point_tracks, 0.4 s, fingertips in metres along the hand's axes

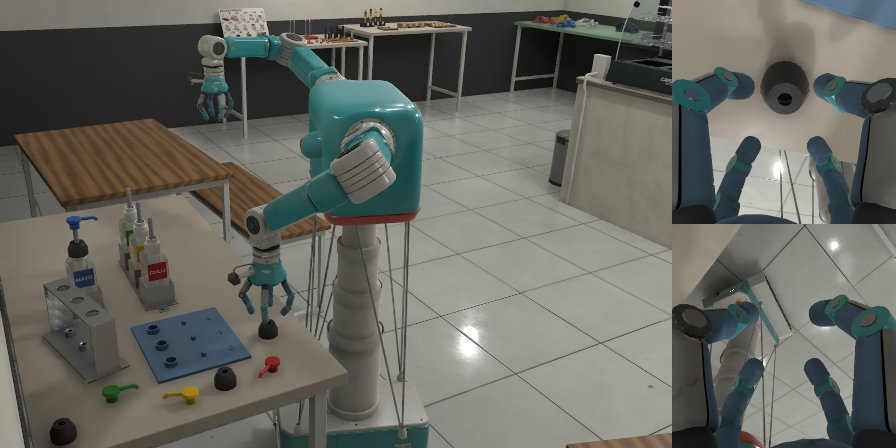R -383 -347 2141, -2 92 39, 87 -18 46, 49, tips 0 -31 123, 31 0 123, 0 31 123, -31 0 123. L -152 190 1487, -2 92 38, -100 -3 1, 56, tips 0 35 123, 35 0 123, 0 -35 123, -35 0 123. Base. Camera 825, 2 -92 -39
0: (213.2, 76.8, 2.094)
1: (204.9, 115.7, 2.126)
2: (225.5, 113.4, 2.157)
3 thumb: (0.000, -0.031, 0.123)
4 index: (0.031, 0.000, 0.123)
5 middle: (0.000, 0.031, 0.123)
6 ring: (-0.031, 0.000, 0.123)
10: (265.7, 259.9, 1.441)
11: (249.5, 308.1, 1.488)
12: (283.8, 309.2, 1.487)
13 thumb: (0.000, 0.035, 0.123)
14 index: (0.035, 0.000, 0.123)
15 middle: (0.000, -0.035, 0.123)
16 ring: (-0.035, 0.000, 0.123)
base: (0.000, 0.000, 0.000)

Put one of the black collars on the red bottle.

0: (213.1, 76.9, 2.095)
1: (204.8, 115.7, 2.126)
2: (225.4, 113.5, 2.157)
10: (266.2, 262.4, 1.443)
11: (249.8, 310.6, 1.489)
12: (284.9, 311.4, 1.489)
13 thumb: (0.000, 0.036, 0.123)
14 index: (0.036, 0.000, 0.123)
16 ring: (-0.036, 0.000, 0.123)
